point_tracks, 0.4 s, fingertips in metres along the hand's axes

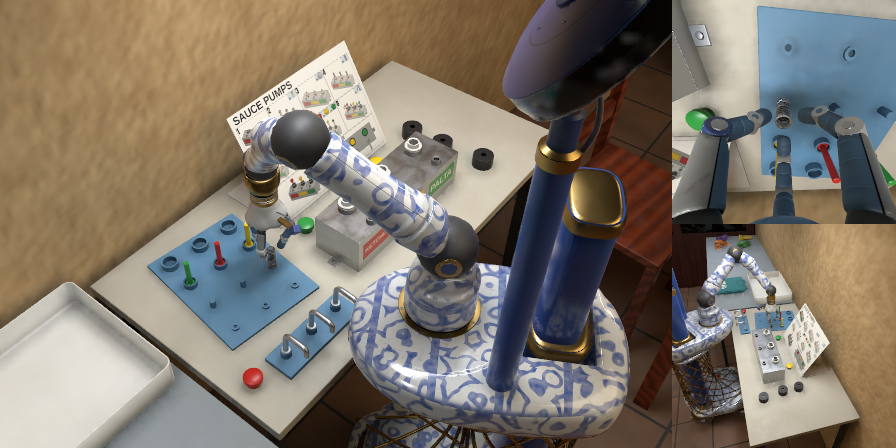R -150 50 1726, 1 70 72, -95 22 -20, 35, tips 0 -25 147, 23 13 146, -22 12 147. Base. Camera 2153, -1 -69 -72
0: (264.4, 207.3, 1.640)
1: (280.3, 242.2, 1.731)
2: (256.5, 247.8, 1.720)
3 thumb: (0.000, -0.025, 0.147)
4 index: (0.023, 0.013, 0.146)
5 middle: (-0.022, 0.012, 0.147)
base: (0.000, 0.000, 0.000)

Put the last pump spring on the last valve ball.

0: (265.2, 210.5, 1.647)
1: (277.7, 245.9, 1.737)
2: (260.5, 250.0, 1.729)
3 thumb: (0.000, -0.017, 0.147)
4 index: (0.017, 0.010, 0.146)
5 middle: (-0.014, 0.008, 0.147)
